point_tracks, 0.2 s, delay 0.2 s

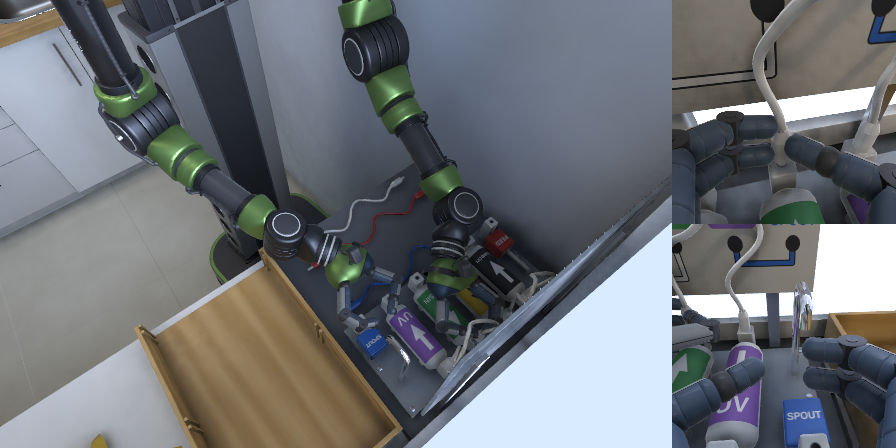R 85 168 713, 54 80 -27, -82 44 -36, 25, tips 0 -22 130, 12 21 131, -12 20 131. L 253 197 714, 40 88 -27, -92 38 -10, 5, tips 0 9 126, 12 -12 131, -12 -13 131. Base. Camera 808, -4 -55 -83
0: (346.2, 262.7, 0.745)
1: (394.3, 313.0, 0.721)
2: (373.9, 326.7, 0.705)
3: (0.000, -0.022, 0.130)
4: (0.012, 0.021, 0.131)
5: (-0.012, 0.020, 0.131)
10: (448.3, 273.7, 0.747)
11: (474.5, 339.7, 0.713)
12: (487.1, 333.9, 0.715)
13: (0.000, 0.009, 0.126)
14: (0.012, -0.012, 0.131)
15: (-0.012, -0.013, 0.131)
base: (0.000, 0.000, 0.000)

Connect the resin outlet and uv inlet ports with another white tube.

0: (346.3, 262.8, 0.745)
1: (394.4, 313.2, 0.721)
2: (374.0, 326.9, 0.705)
5: (-0.012, 0.021, 0.131)
10: (446.6, 276.2, 0.760)
11: (473.4, 340.6, 0.726)
12: (483.5, 336.0, 0.728)
13: (0.000, -0.006, 0.116)
14: (0.012, 0.004, 0.121)
15: (-0.012, 0.004, 0.121)
